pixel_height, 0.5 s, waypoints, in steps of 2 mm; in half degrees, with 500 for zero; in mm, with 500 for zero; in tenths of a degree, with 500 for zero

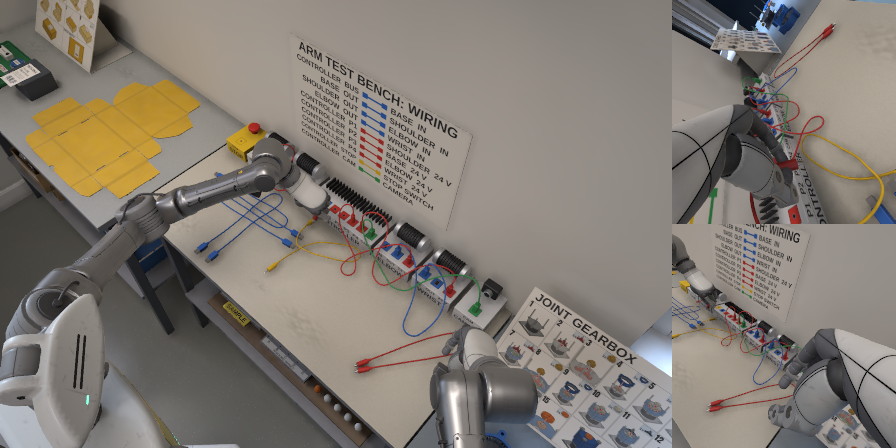R 205 935 399, -32 94 13, 37 0 93, 12, tips 15 31 134, 17 71 135, 7 47 80, -11 43 71. L -47 1123 896, 19 94 30, -80 -3 60, 0, tips 18 -41 121, 19 -63 124, 7 -49 68, -11 -46 60. Base. Camera 2058, 0 79 61, 100 0 0

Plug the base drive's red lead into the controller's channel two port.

R444359561500500500501t500500500i500500500m500500500r500499500 L332208458543527454500t503470485i507532476m500500500r500501501 B500500500
